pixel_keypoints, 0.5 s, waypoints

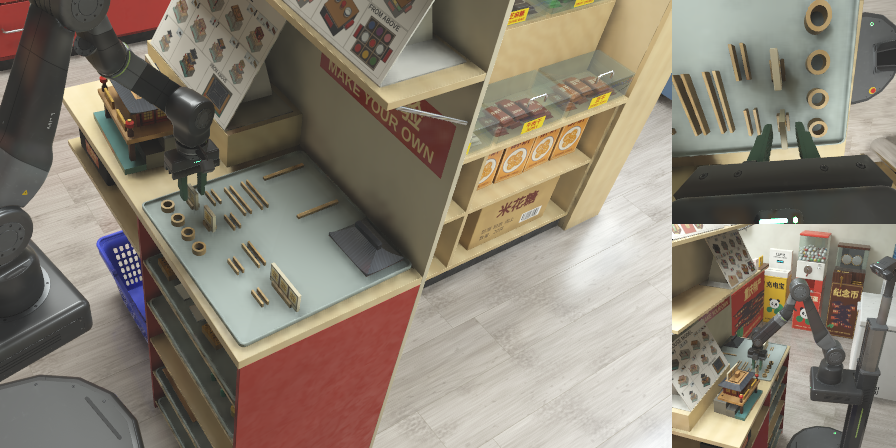R -325 -73 1648, -13 71 70, -82 32 -48, 32. Base. Camera 1179, 12 -71 -69

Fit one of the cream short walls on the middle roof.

R356389500361448495352451505
